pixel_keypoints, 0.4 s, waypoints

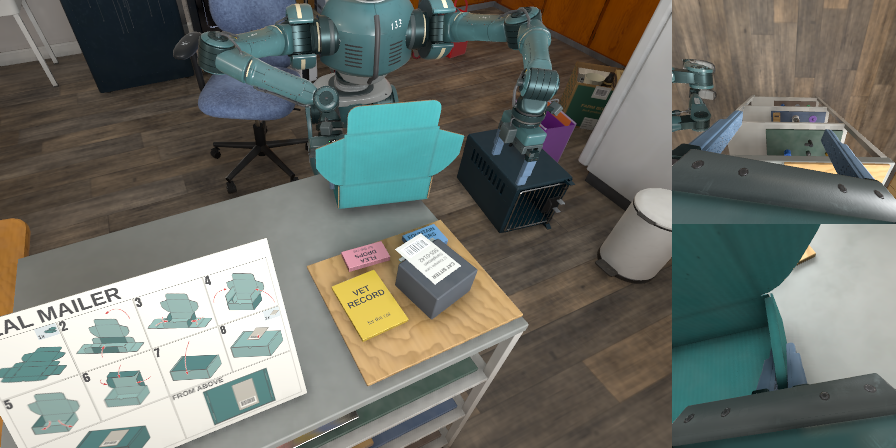R -1 -101 1070, 11 99 12, -99 12 -12, 9. L 420 -145 1024, -1 70 72, 21 70 -68, 110. Base. Camera 757, 0 -69 -72

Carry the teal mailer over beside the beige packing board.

R494368500502438499495440500 L687346500 B508554423
